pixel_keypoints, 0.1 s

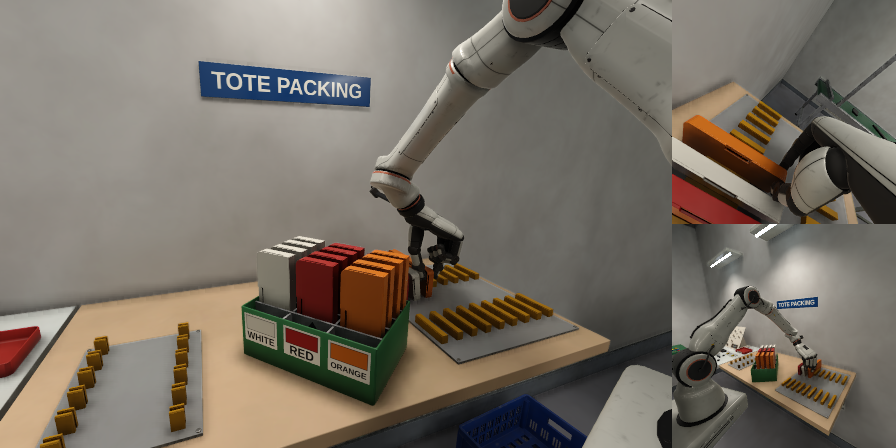R 243 126 866, 0 97 25, 94 -8 33, 5, tips 21 47 176, 22 85 178, 9 62 103, -14 57 92, -30 56 82. Base. Camera 395, 2 -97 -24

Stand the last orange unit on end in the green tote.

R595504500588571502594570499t500506499i500494499m500500495r500500496l501501496 B500500500
